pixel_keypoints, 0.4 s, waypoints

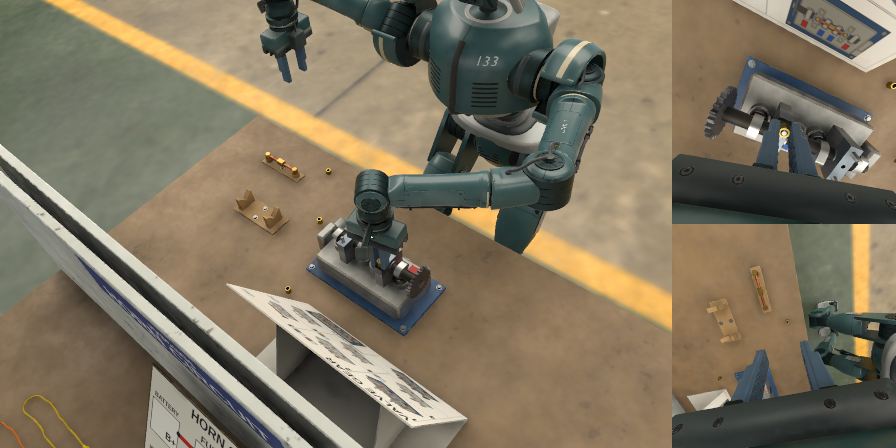R -95 -353 1405, 14 64 76, 66 -63 41, 40. L 90 75 1242, 12 64 76, -85 -32 41, 12. Base. Camera 1141, -14 -64 -76

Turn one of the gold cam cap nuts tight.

R448202500448282499468260501 L538498501537542508549566495 B499500500
